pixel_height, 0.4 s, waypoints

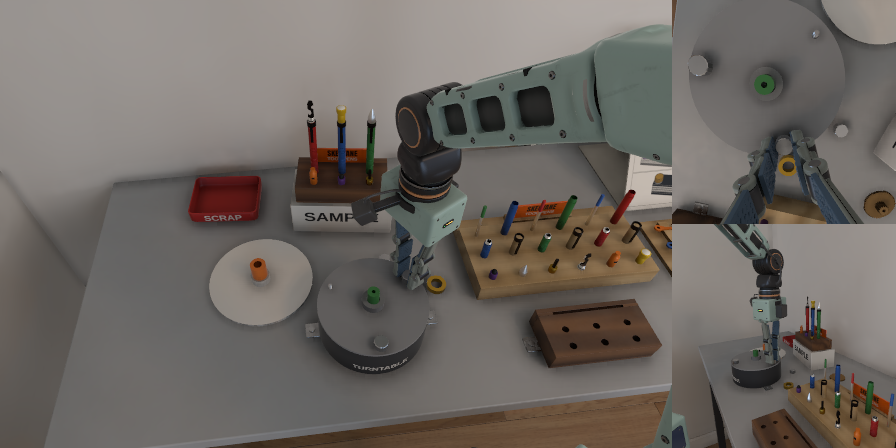R 100 605 428, -1 100 0, -60 -1 80, 18. Base. Camera 695, -1 76 65, 100 2 0

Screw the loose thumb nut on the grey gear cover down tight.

R408269090500607500482 B500500500
